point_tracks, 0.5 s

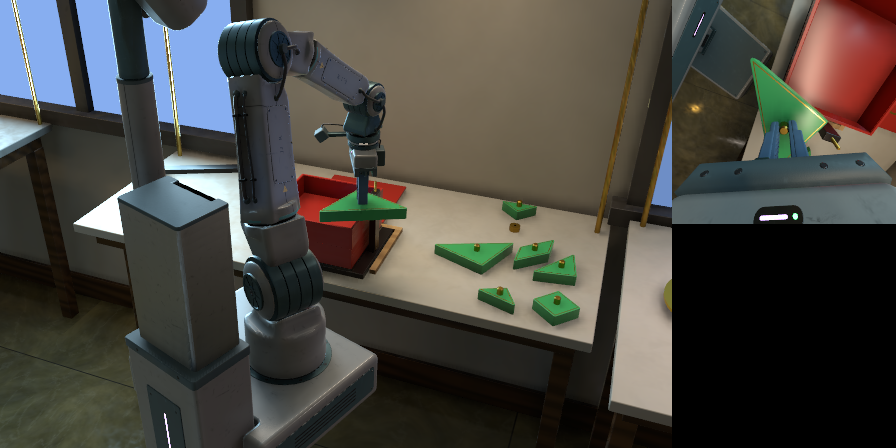R 56 -59 1578, 0 87 50, -8 -50 86, 13. Base. Camera 939, 0 -87 -50
0: (362.2, 144.1, 1.518)
1: (362.0, 199.0, 1.563)
2: (360.4, 191.9, 1.592)
base: (0.000, 0.000, 0.000)

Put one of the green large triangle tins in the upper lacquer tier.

0: (315.4, 135.0, 1.576)
1: (314.3, 186.7, 1.627)
2: (317.8, 183.0, 1.643)
